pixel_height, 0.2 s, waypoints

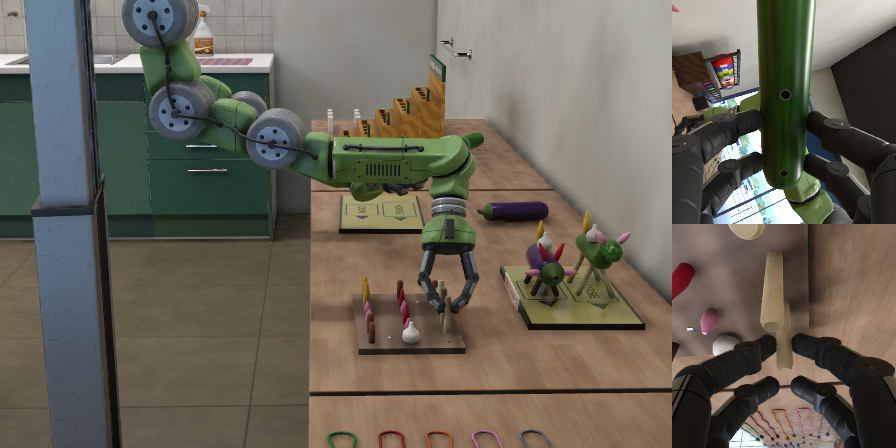R 189 577 1531, -4 87 -50, 100 0 -8, 9, tips 18 -12 147, 18 13 147, -18 13 146, -18 -12 147. L 150 416 1905, 33 -36 -87, -35 -91 24, 28, tips 19 22 146, 18 -23 146, -18 -22 146, -18 22 146. Base. Camera 646, 0 27 96, 100 0 0

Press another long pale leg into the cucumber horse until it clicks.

R447303069500500500497t500500499i500500499m500495500r500505500 L409162231500500500485t500476489i500533486m500532486r500467483 B500500500
